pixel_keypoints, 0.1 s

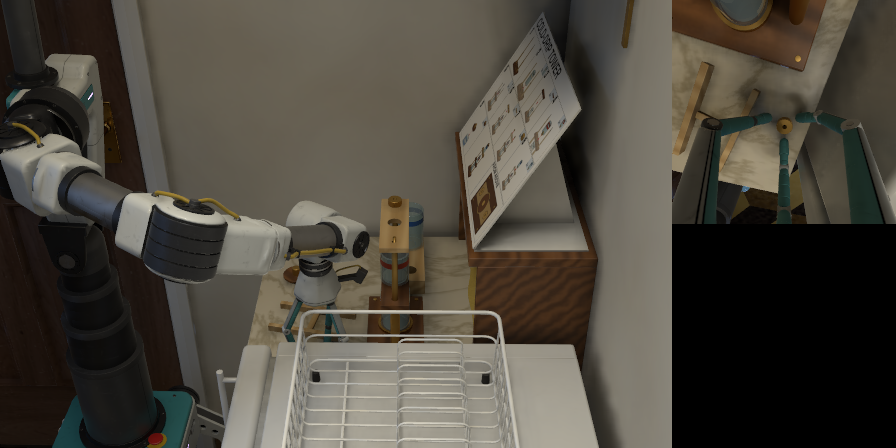R -26 247 1665, 4 83 55, -30 54 -79, 42, tips 0 -28 199, 23 13 199, -23 14 199. Base. Camera 1134, -4 -83 -55

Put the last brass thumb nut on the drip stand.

R482618500490679498481707501t500502500i497498501m503498501 B500500500
